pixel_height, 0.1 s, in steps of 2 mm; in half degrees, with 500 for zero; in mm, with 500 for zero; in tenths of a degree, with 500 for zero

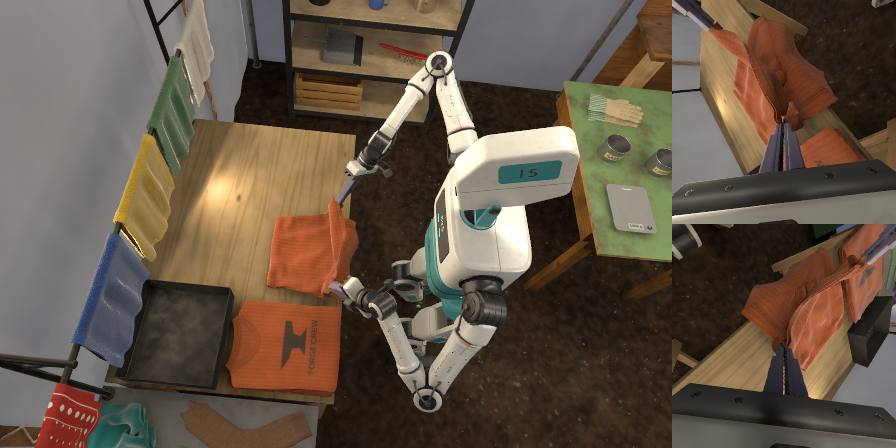R 93 1385 806, -45 81 -38, -62 -59 -52, 4. L 72 1388 475, -48 75 45, 56 66 -50, 4. Base. Camera 2304, 5 89 45, 100 -6 0

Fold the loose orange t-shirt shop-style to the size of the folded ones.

R333196465504509495499 L326284463493495494496 B500500500
